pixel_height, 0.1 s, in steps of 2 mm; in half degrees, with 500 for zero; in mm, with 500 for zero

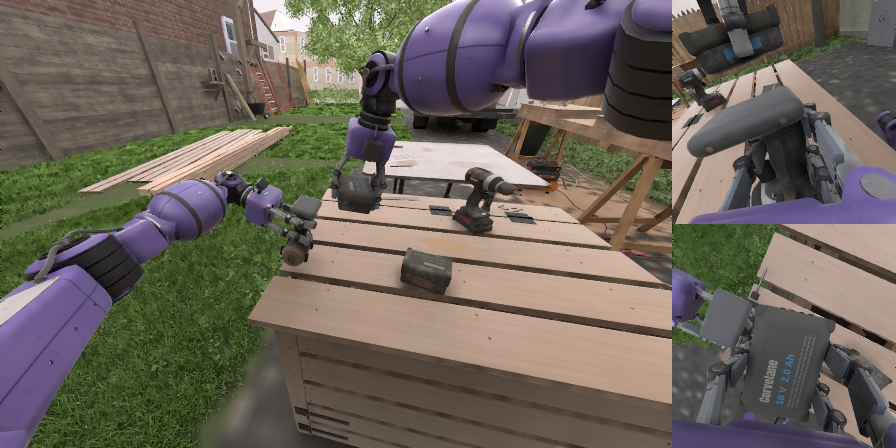R 43 227 511, -19 97 13, 98 19 4, 81. L -74 326 513, 90 35 -27, -31 8 -95, 37. Camera 1307, 0 52 85, 100 0 0

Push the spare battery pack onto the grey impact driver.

R343188544498521504490 L307225492501500500490
